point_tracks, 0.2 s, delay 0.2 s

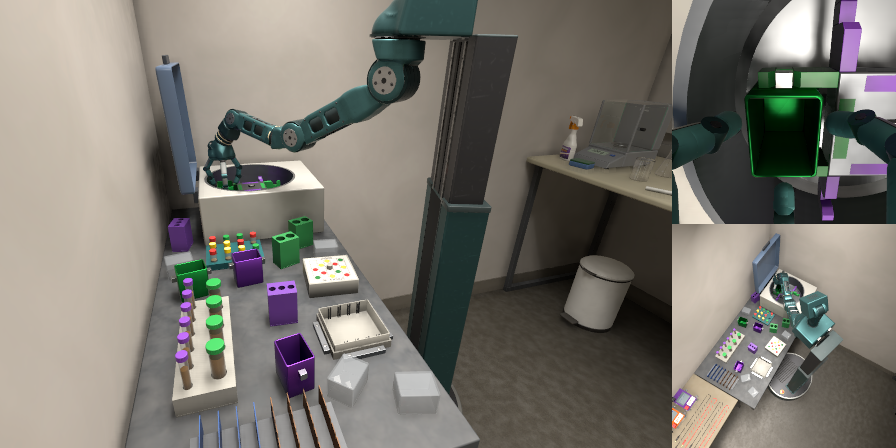R -409 -151 1342, -3 90 44, 98 12 -17, 76, tips 0 -46 152, 40 23 152, -40 23 152. Base. Camera 610, 3 -91 -42
0: (220.5, 149.7, 1.289)
1: (212.0, 180.6, 1.350)
2: (236.0, 183.2, 1.333)
3: (0.000, -0.046, 0.152)
4: (0.040, 0.023, 0.152)
5: (-0.040, 0.023, 0.152)
base: (0.000, 0.000, 0.000)

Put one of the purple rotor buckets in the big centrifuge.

0: (219.9, 138.1, 1.245)
1: (210.6, 170.9, 1.304)
2: (236.6, 173.0, 1.291)
3: (0.000, -0.047, 0.152)
4: (0.041, 0.024, 0.152)
5: (-0.041, 0.024, 0.152)
